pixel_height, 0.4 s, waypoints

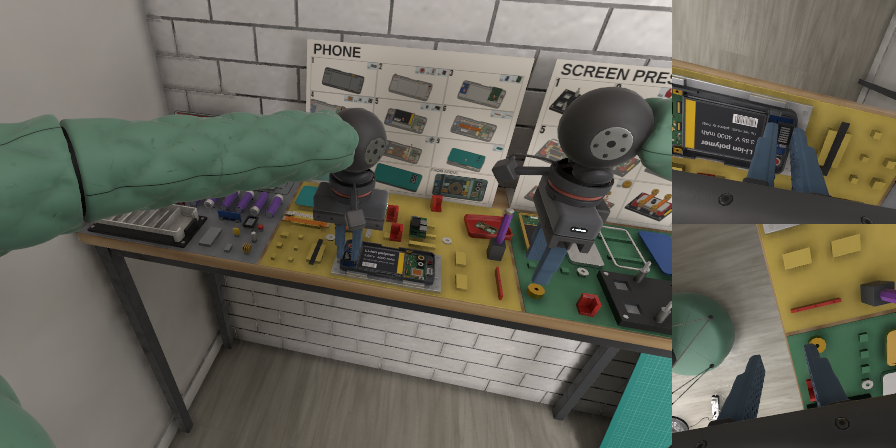R 303 385 410, 0 100 0, 22 0 98, 40. L 33 453 504, 0 100 0, -98 0 21, 14. Camera 488, 2 62 79, 100 -3 0

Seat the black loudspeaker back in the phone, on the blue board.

R538263103 L347252030500500500496
